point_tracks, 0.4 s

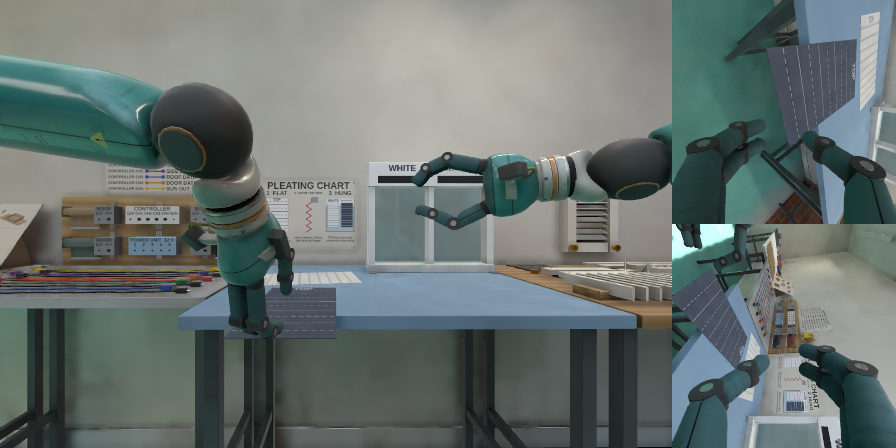R 145 -48 421, -86 7 50, -5 -100 6, 31, tips 0 -24 146, 12 24 146, -12 24 146. L -81 109 350, 10 78 62, 25 -63 74, 39, tips 0 29 145, 12 -28 147, -12 -28 147. Base. Head 0 0. Camera 981, 0 -100 0
0: (510.8, 182.9, 0.361)
1: (424.1, 209.3, 0.420)
2: (422.0, 178.6, 0.423)
3: (0.000, -0.024, 0.146)
4: (0.012, 0.024, 0.146)
5: (-0.012, 0.024, 0.146)
10: (249.0, 238.1, 0.276)
11: (284.6, 285.3, 0.372)
12: (266.3, 322.6, 0.328)
13: (0.000, 0.029, 0.145)
14: (0.012, -0.028, 0.147)
15: (-0.012, -0.028, 0.147)
base: (0.000, 0.000, 0.000)
head: (-0.002, 0.001)

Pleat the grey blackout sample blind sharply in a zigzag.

0: (492.4, 182.4, 0.395)
1: (412.2, 201.2, 0.415)
2: (411.6, 169.9, 0.418)
3: (0.000, -0.025, 0.146)
10: (252.5, 276.7, 0.277)
11: (279.9, 306.6, 0.381)
12: (269.4, 348.3, 0.338)
14: (0.012, -0.027, 0.146)
15: (-0.012, -0.027, 0.146)
